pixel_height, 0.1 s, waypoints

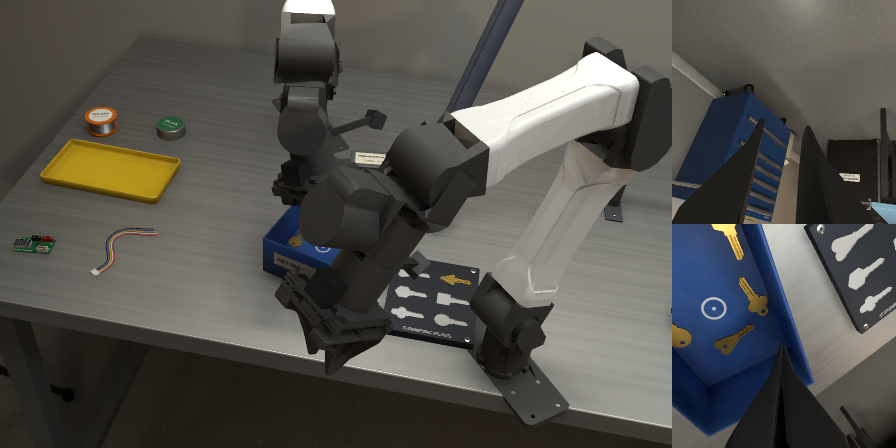R 46 703 822, 19 94 -27, 80 -31 -51, 0. L 24 649 527, -48 84 -25, 61 11 -78, 28. Camera 796, 3 66 75, 100 -5 0

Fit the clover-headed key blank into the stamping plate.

R342216090501499500500 L325355148500502499500
